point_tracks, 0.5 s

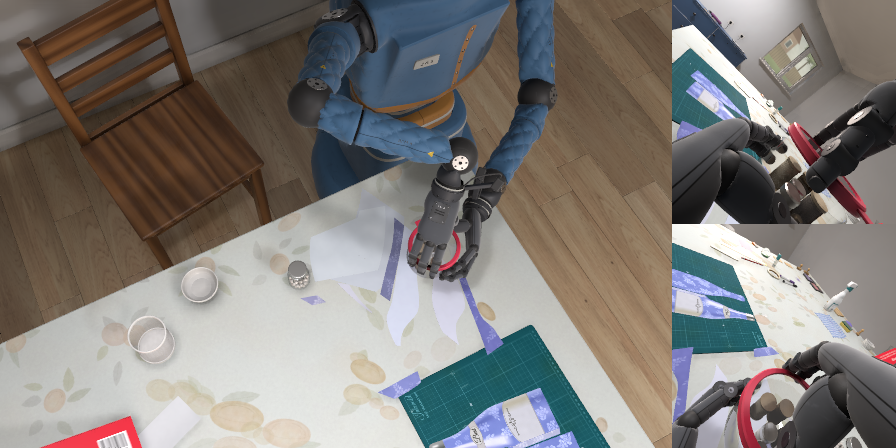R 211 47 1572, 1 44 90, -40 83 -40, 96, tips 17 -14 121, 29 107 123, 6 107 124, -17 100 121. L 214 62 1620, -91 38 -16, -41 -82 39, 93, tips 17 10 123, 28 -100 124, 6 -98 124, -17 -91 121. Camera 1640, -2 -42 -91
0: (443.2, 220.2, 1.464)
1: (445.8, 222.7, 1.595)
2: (426.6, 269.5, 1.548)
3: (0.017, -0.014, 0.121)
4: (0.029, 0.107, 0.123)
5: (0.006, 0.107, 0.124)
6: (-0.017, 0.100, 0.121)
10: (484.2, 230.6, 1.639)
11: (422.9, 230.3, 1.642)
12: (447.3, 274.4, 1.598)
13: (0.017, 0.010, 0.123)
14: (0.028, -0.100, 0.124)
15: (0.006, -0.098, 0.124)
16: (-0.017, -0.091, 0.121)

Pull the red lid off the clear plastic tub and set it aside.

0: (405.2, 228.3, 1.435)
1: (410.4, 231.5, 1.565)
2: (391.0, 276.7, 1.521)
3: (0.015, -0.013, 0.120)
4: (0.029, 0.101, 0.125)
5: (0.005, 0.099, 0.125)
6: (-0.016, 0.096, 0.122)
10: (484.2, 230.5, 1.639)
11: (424.4, 233.0, 1.639)
12: (445.6, 271.2, 1.601)
13: (0.019, -0.012, 0.127)
14: (0.028, -0.084, 0.126)
15: (0.006, -0.089, 0.125)
